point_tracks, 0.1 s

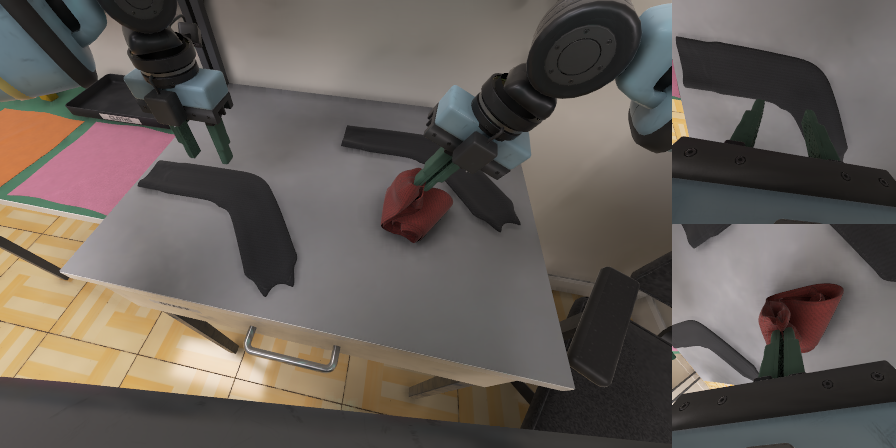R 133 -66 409, -36 43 83, 88 45 15, 3. L -201 -115 438, -1 58 81, 97 20 -14, 47. Base. Head 5 55. Camera 506, 0 -57 -82
0: (491.9, 118.5, 0.309)
1: (418.3, 175.0, 0.407)
2: (431.0, 182.3, 0.411)
10: (172.0, 73.2, 0.340)
11: (227.4, 154.1, 0.433)
12: (188.9, 147.1, 0.443)
base: (0.000, 0.000, 0.000)
head: (0.085, 0.959)

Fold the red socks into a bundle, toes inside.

0: (514.2, 134.7, 0.315)
1: (432.5, 182.9, 0.411)
2: (442.8, 190.0, 0.415)
10: (172.1, 72.9, 0.340)
11: (227.5, 153.9, 0.433)
12: (188.9, 147.0, 0.442)
head: (0.083, 0.958)
